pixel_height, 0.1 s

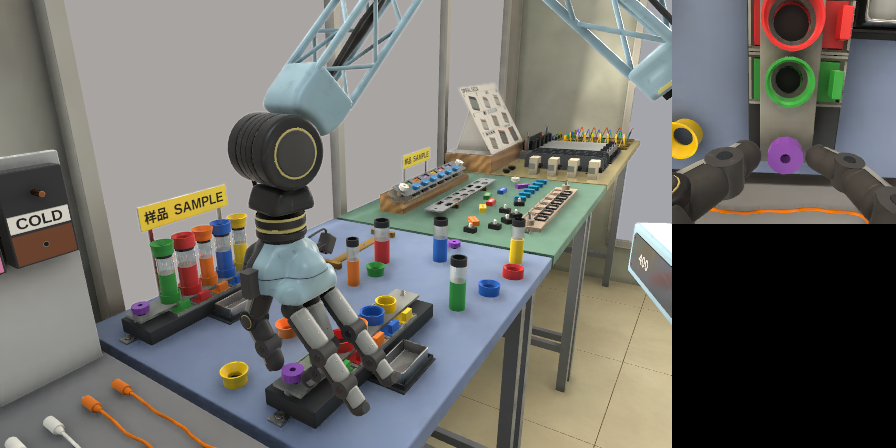R -72 360 529, 0 100 0, 80 0 -59, 36, tips 0 -31 175, 30 125 157, 0 28 178, -30 125 157. Base. Camera 426, -1 31 95, 100 4 0

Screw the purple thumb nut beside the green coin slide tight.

R291363065500501500497t500503500i500500500m500497500r500500500 B500500500
